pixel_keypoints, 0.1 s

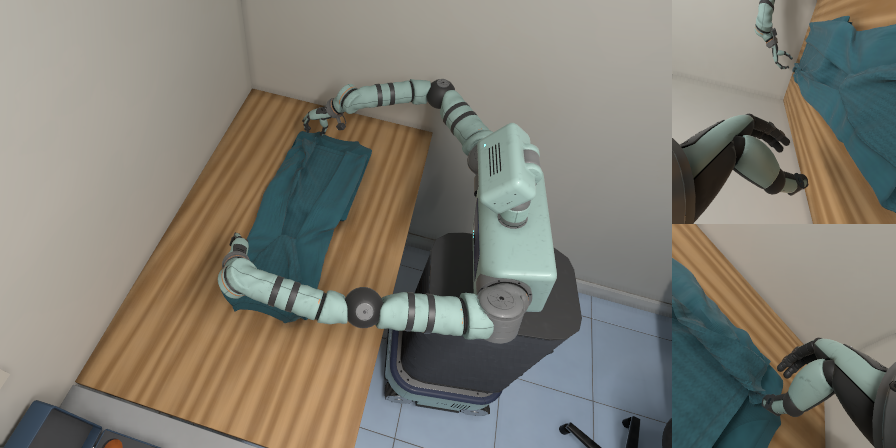R -73 -322 1606, -13 53 84, -95 -32 5, 36, tips 13 15 104, 18 63 105, 3 63 106. L -273 81 1228, -47 25 85, -17 91 -37, 44, tips 13 -11 105, 18 -67 105, 3 -68 106. Base. Camera 2061, 5 -55 -83

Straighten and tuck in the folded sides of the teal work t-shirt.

R483319493488362493470353493t500499500i500500500m500500500 L411530500t500500500i500500500m500500500 B500500500
